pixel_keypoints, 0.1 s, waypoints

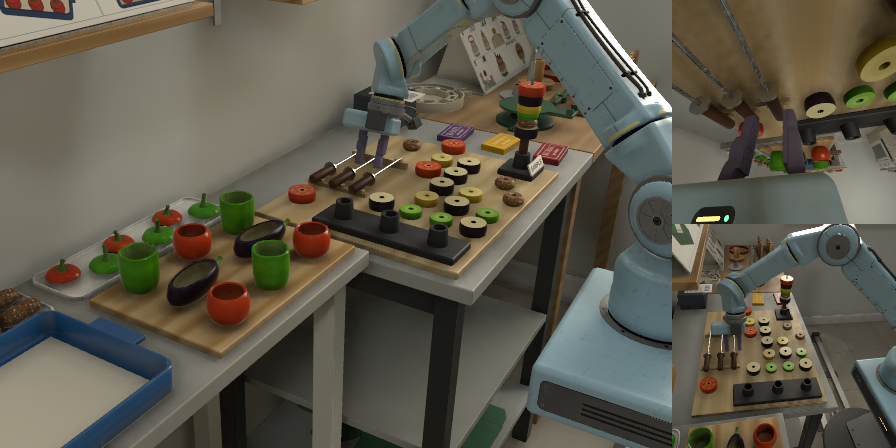R 75 -118 1506, -19 97 17, 85 25 -47, 29. Camera 636, 2 -90 -45

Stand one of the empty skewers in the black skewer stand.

R547331504
